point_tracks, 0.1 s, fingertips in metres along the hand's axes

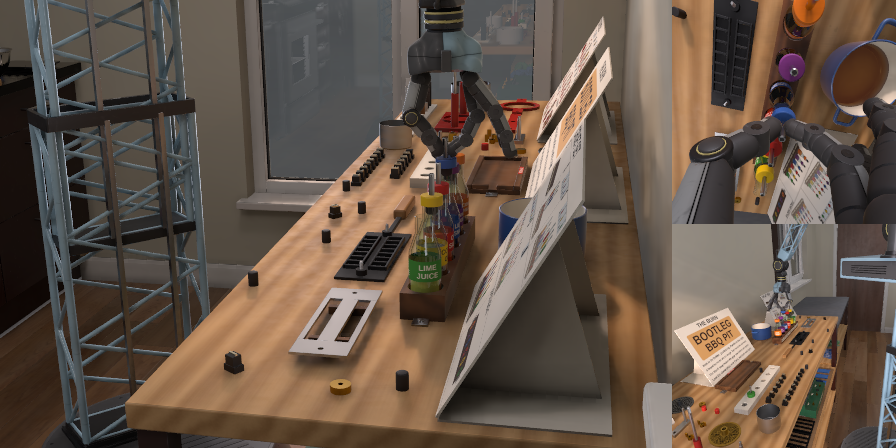R 172 -126 1540, 5 96 29, 100 -3 -7, 0, tips 0 -15 175, 30 95 177, 0 9 176, -30 95 176. Base. Camera 546, -3 -95 -30
0: (443.8, 65.4, 1.505)
1: (438.8, 142.8, 1.541)
2: (452.0, 142.3, 1.539)
3 thumb: (0.000, -0.015, 0.175)
4 index: (0.030, 0.095, 0.177)
5 middle: (0.000, 0.009, 0.176)
6 ring: (-0.030, 0.095, 0.176)
base: (0.000, 0.000, 0.000)

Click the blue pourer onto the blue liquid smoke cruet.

0: (445.9, 73.3, 1.509)
1: (439.2, 150.2, 1.544)
2: (452.0, 150.0, 1.543)
3 thumb: (0.000, 0.015, 0.158)
4 index: (0.030, 0.094, 0.177)
5 middle: (0.000, -0.031, 0.150)
